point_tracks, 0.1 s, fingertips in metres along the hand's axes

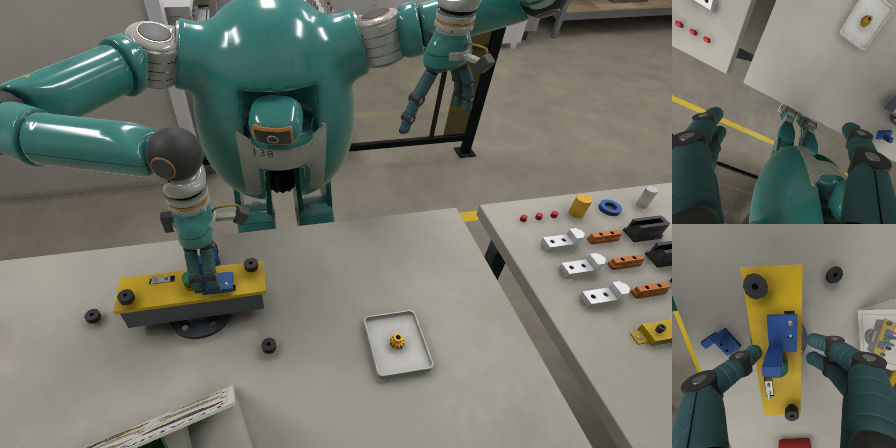R -217 77 725, -1 73 69, 19 68 -71, 49, tips 0 -33 145, 12 33 146, -12 33 147. L 181 -201 771, -2 72 70, -81 40 -43, 126, tips 0 75 145, 12 -74 147, -12 -74 147. Base. Camera 1548, 2 -71 -70
0: (192.8, 216.5, 0.643)
1: (208.7, 253.5, 0.750)
2: (207.7, 284.0, 0.700)
3 thumb: (0.000, -0.033, 0.145)
4 index: (0.012, 0.033, 0.146)
5 middle: (-0.012, 0.033, 0.147)
10: (448.4, 45.4, 0.687)
11: (405.3, 124.1, 0.739)
12: (462.1, 101.0, 0.802)
13 thumb: (0.000, 0.075, 0.145)
14 index: (0.012, -0.074, 0.147)
15 middle: (-0.012, -0.074, 0.147)
base: (0.000, 0.000, 0.000)

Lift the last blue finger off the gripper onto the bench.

0: (194.7, 220.8, 0.649)
1: (210.3, 256.8, 0.756)
2: (209.3, 287.4, 0.707)
3 thumb: (0.000, -0.034, 0.145)
10: (448.4, 45.4, 0.687)
11: (405.3, 124.1, 0.739)
12: (462.2, 101.0, 0.803)
